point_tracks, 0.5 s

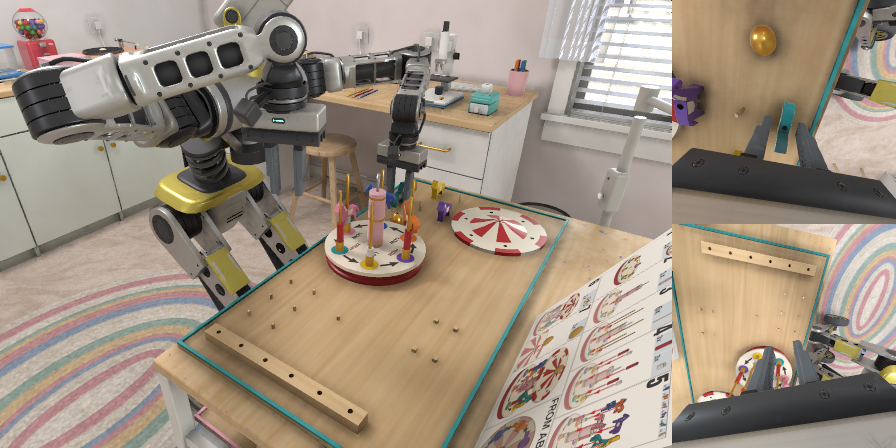R -73 -58 678, -1 87 49, -98 -11 18, 26. L 156 -79 1118, -1 87 50, -82 -29 50, 34. Base. Camera 527, 0 -87 -50
0: (282.4, 105.0, 0.619)
1: (301.3, 186.0, 0.674)
2: (271.9, 183.1, 0.682)
10: (401.8, 145.0, 1.058)
11: (388.3, 188.3, 1.131)
12: (407.7, 193.9, 1.104)
base: (0.000, 0.000, 0.000)

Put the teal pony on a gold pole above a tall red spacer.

10: (401.7, 146.2, 1.060)
11: (392.8, 190.7, 1.126)
12: (402.9, 193.7, 1.112)
